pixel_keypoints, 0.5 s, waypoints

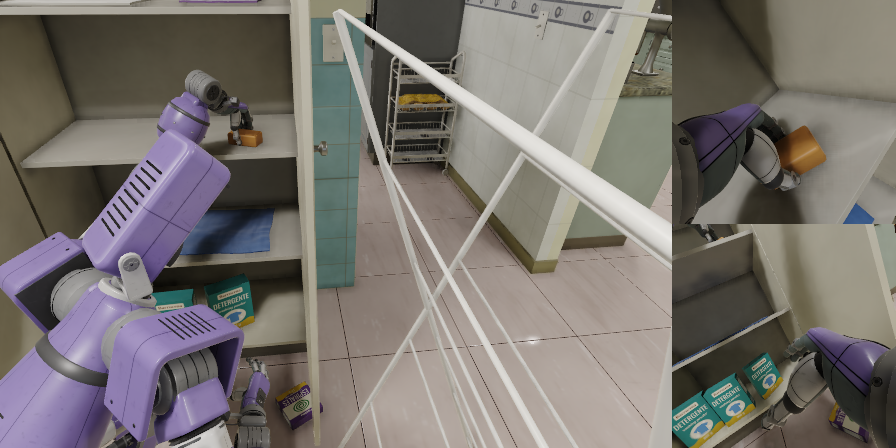R -265 410 1078, -69 2 73, 57 -60 56, 93, tips 15 -7 124, 21 101 125, 4 101 125, -12 102 121. L -282 -272 1237, 8 75 65, -28 65 -71, 48, tips 16 -14 125, 21 -76 125, 4 -77 125, -12 -77 121. Camera 1342, 1 -84 -54

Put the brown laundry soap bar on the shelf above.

R425746500384756498416700502t500500500i500500500m500500500r500500500 L398312501402377498413358503t500504500i500496500m500496500r500496500
